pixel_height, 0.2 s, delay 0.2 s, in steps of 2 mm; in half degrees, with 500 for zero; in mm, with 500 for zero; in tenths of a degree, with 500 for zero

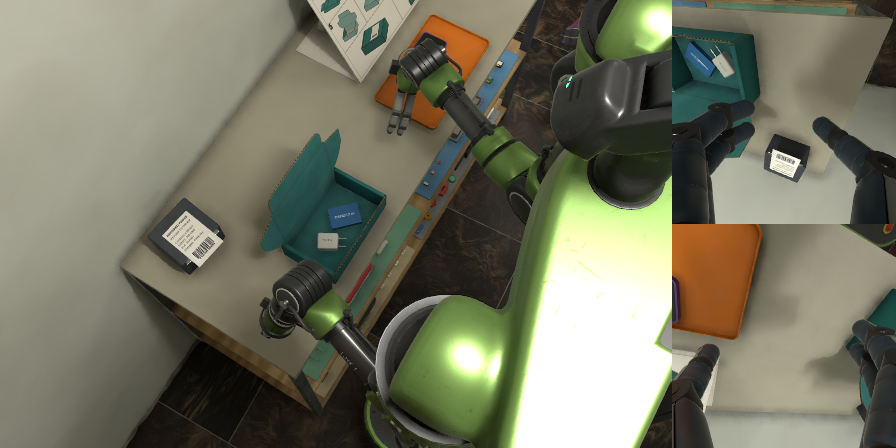R 73 1406 828, -22 97 -10, -10 -12 -99, 121, tips 0 -70 146, 12 69 147, -12 69 147. L -162 1344 354, -6 91 40, -57 30 -77, 53, tips 0 35 145, 12 -35 146, -12 -34 147. Base. Camera 2325, -4 93 36, 100 5 0

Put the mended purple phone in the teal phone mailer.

R403085460502514496505t500488496i500511496m500512496 L284303491500500500501t500500499i500500500m500499500 B500500500
